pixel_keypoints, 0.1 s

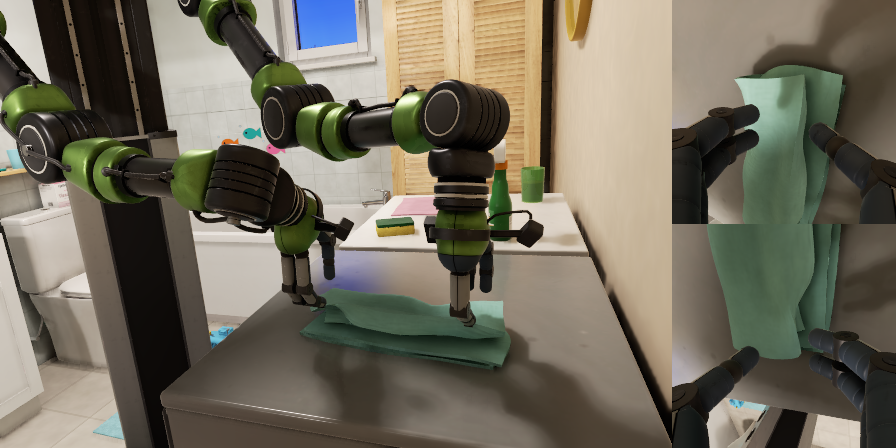R -23 90 716, 25 80 55, -39 60 -70, 40, tips 0 -29 146, 12 28 147, -12 28 146. L 177 96 618, 27 75 60, -37 66 -65, 40, tips 0 29 145, 12 -28 146, -12 -28 147. Camera 1191, -9 -97 -25

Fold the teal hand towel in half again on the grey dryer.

R463525491497585502480635504t500500500i500500500m500500500 L629549485638667501646604498t500500500i500500500m500499500
